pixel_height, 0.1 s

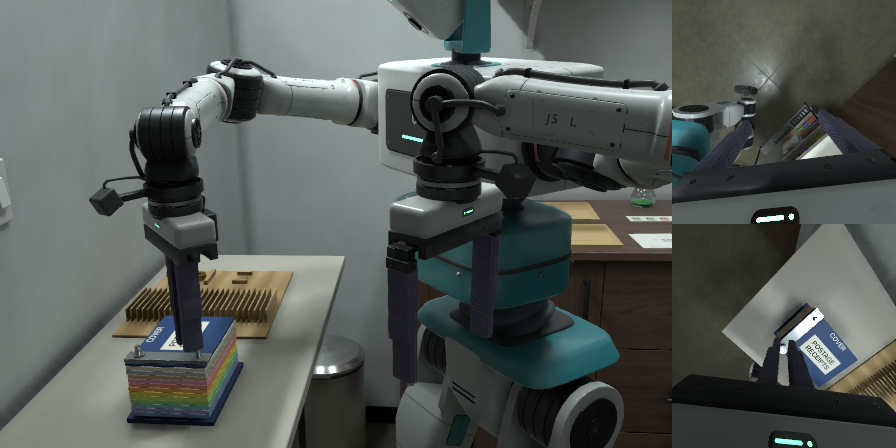R -197 387 800, 0 100 0, -53 0 85, 14. L 105 341 670, 0 100 0, -71 0 -70, 122. Base. Camera 505, -1 29 96, 100 3 0

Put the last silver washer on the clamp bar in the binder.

R189338116500500500496 B500500500
